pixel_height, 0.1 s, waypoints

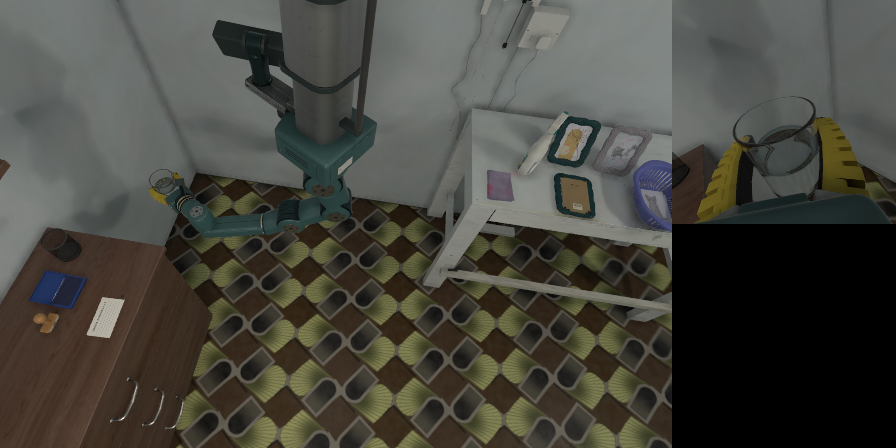R -566 1143 807, -71 17 68, 69 0 72, 72. Base. Camera 1294, 3 87 50, 100 -3 0

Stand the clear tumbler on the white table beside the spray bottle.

R163183152500501500491 B400438347
